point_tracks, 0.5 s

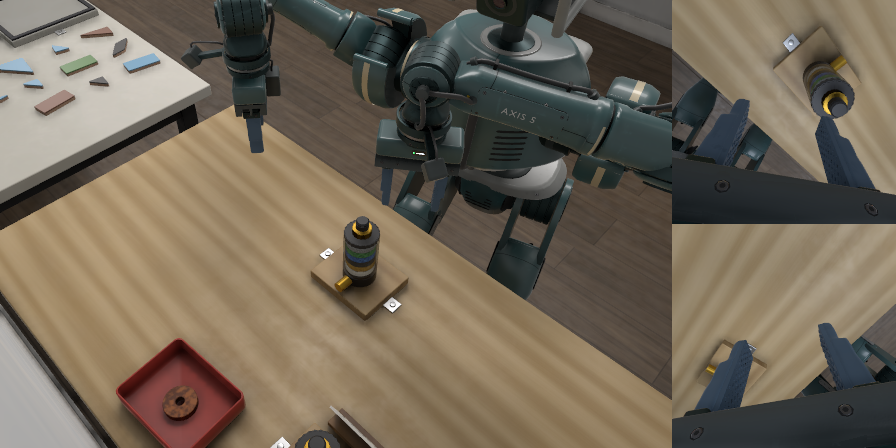R -130 -151 959, 0 67 74, -9 -74 67, 60. L 108 -37 846, -2 67 75, -99 -13 9, 60. Base. Camera 1639, 1 -67 -74
0: (247.5, 67.0, 0.871)
1: (255.8, 146.5, 0.933)
2: (255.9, 115.9, 0.986)
10: (420.3, 132.2, 0.756)
11: (382.3, 193.8, 0.849)
12: (437.6, 200.6, 0.842)
base: (0.000, 0.000, 0.000)

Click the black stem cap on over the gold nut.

0: (247.5, 66.9, 0.871)
1: (255.8, 146.4, 0.933)
2: (255.9, 115.8, 0.986)
10: (477.4, 133.2, 0.739)
11: (432.6, 195.9, 0.832)
12: (489.5, 202.7, 0.825)
